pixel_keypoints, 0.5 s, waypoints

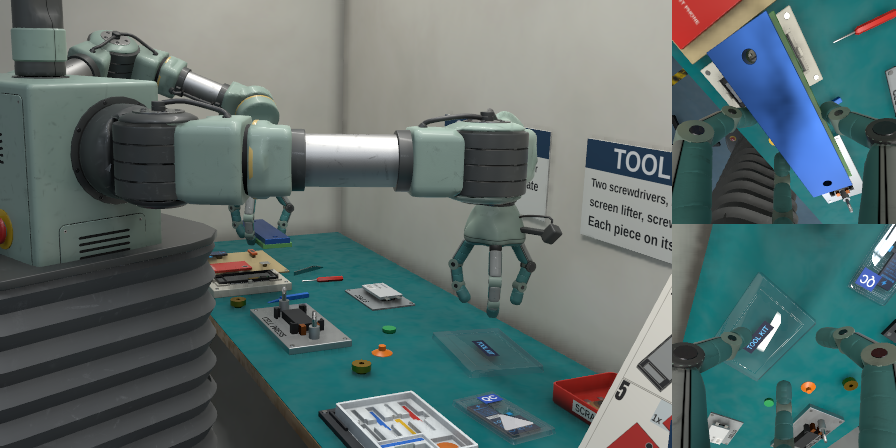R 235 114 1266, -1 98 22, -92 7 -38, 71, tips 0 -44 147, 38 22 146, -37 22 146. L -153 19 1620, -1 97 22, 93 -8 37, 64, tips 0 47 147, 31 -19 146, -30 -20 146. Base. Camera 1290, 1 -98 -22

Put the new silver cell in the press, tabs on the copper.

R647492512669601513616611512t500500500i500500500m500501500 L420421500437509498404514501t500483497i498511498m504512498 B500500500
